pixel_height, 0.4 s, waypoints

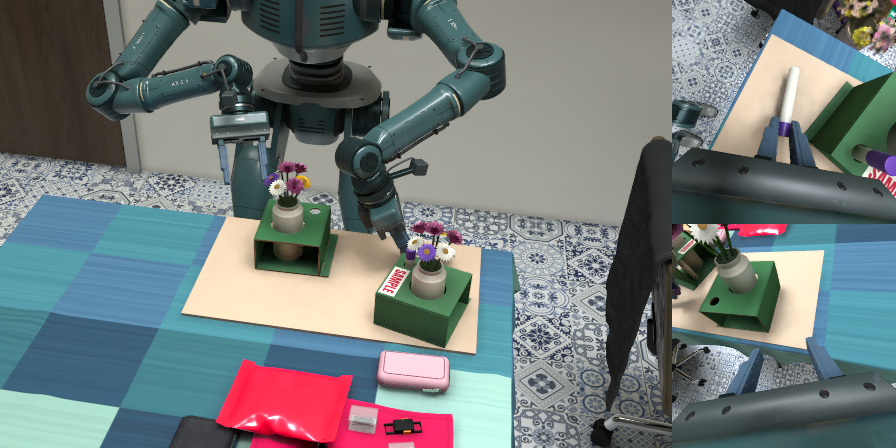R -151 885 1359, 15 71 -69, -98 0 -21, 60. L 150 919 1193, 45 89 2, 6 -1 -100, 15. Camera 962, 2 59 81, 100 -3 0

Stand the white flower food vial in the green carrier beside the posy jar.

R245175077 L380218086493496550495
